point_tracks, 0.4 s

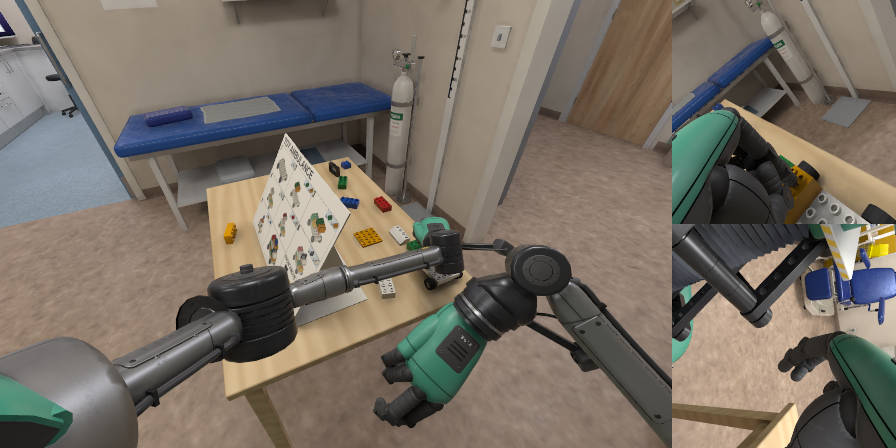R 93 212 392, -33 52 79, -60 53 -60, 76, tips 15 1 124, 24 92 125, 6 92 125, -10 40 66, -21 39 60. L 245 58 708, 17 51 84, -6 86 -51, 0, tips 21 -44 80, 17 -51 126, 6 -44 75, -10 -40 66, -22 -39 60. Base. Head 20 32. Camera 559, -4 -78 -62
0: (463.2, 367.4, 0.297)
1: (418.0, 350.3, 0.421)
2: (385.8, 410.2, 0.363)
3: (0.015, 0.001, 0.124)
4: (0.024, 0.092, 0.125)
5: (0.006, 0.092, 0.125)
6: (-0.010, 0.040, 0.066)
7: (-0.021, 0.039, 0.060)
10: (441.0, 221.2, 0.607)
11: (434.4, 250.1, 0.702)
12: (433.5, 242.8, 0.713)
13: (0.021, -0.044, 0.080)
14: (0.017, -0.051, 0.126)
15: (0.006, -0.044, 0.075)
16: (-0.010, -0.040, 0.066)
17: (-0.022, -0.039, 0.060)
base: (0.000, 0.000, 0.000)
head: (0.349, 0.550)

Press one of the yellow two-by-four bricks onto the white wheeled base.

0: (463.5, 364.9, 0.300)
1: (418.5, 348.9, 0.423)
2: (386.5, 408.2, 0.365)
7: (-0.021, 0.040, 0.059)
10: (439.4, 227.5, 0.621)
11: (433.0, 255.8, 0.716)
12: (432.1, 248.6, 0.726)
14: (0.018, -0.044, 0.123)
15: (0.007, -0.044, 0.075)
17: (-0.022, -0.038, 0.060)
base: (0.000, 0.000, -0.001)
head: (0.347, 0.552)
